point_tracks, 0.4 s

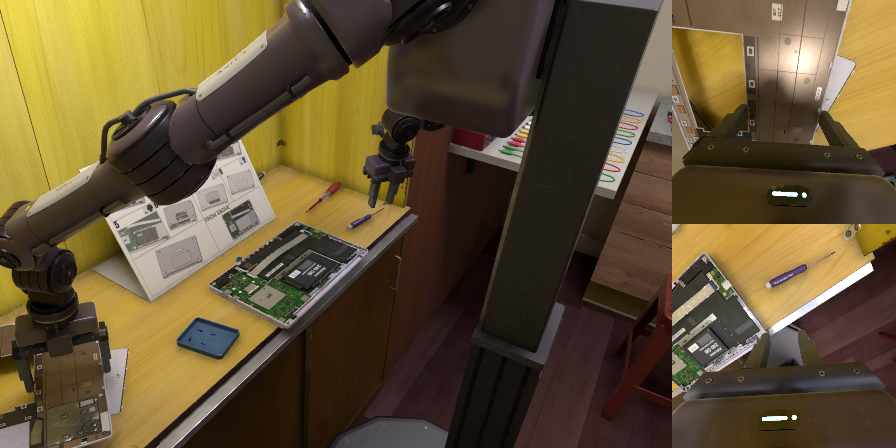R 108 -57 1242, -15 76 63, 88 -19 43, 40. L -442 247 858, -8 87 49, 89 -15 43, 103. Base. Camera 1501, 5 -84 -54
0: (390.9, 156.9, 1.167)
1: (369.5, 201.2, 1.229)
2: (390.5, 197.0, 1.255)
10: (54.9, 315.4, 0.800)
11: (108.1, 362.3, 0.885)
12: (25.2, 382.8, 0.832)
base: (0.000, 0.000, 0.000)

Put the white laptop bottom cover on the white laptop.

0: (391.0, 143.4, 1.153)
1: (362.3, 196.7, 1.154)
2: (378.0, 182.6, 1.261)
10: (49.8, 272.7, 0.754)
11: (118.9, 315.1, 0.843)
12: (41.3, 340.6, 0.812)
